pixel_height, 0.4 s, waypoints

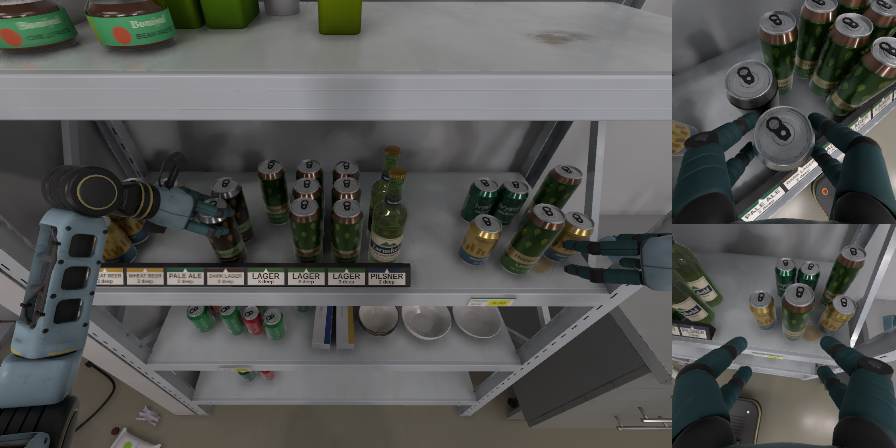R 402 349 282, -9 71 70, 99 0 14, 75, tips 19 -46 131, 19 46 131, -19 46 131, -19 -45 131. L -244 404 429, 41 72 56, 81 0 -59, 49, tips 19 32 130, 19 -33 131, -19 -36 131, -19 35 131. Base. Head 0 45. Camera 556, 0 71 70, 100 0 0

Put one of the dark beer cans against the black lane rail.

R602254208i500499500m500500500r500500500 L214216146500500500485t500487498i500521495m500525495r500475494 B500500500 E500500
